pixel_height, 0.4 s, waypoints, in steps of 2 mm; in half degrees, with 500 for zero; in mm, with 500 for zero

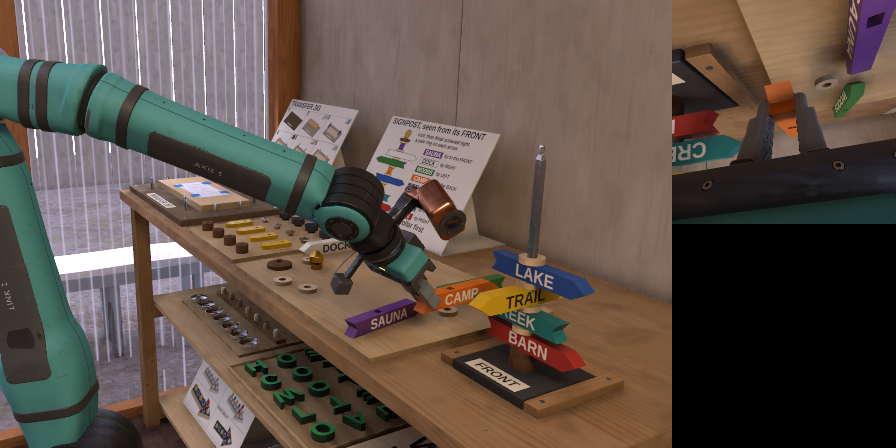R 146 388 1025, 55 74 37, -56 0 83, 21. Camera 1288, 0 26 97, 100 -1 0

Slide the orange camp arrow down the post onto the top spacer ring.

R452196534501503500479
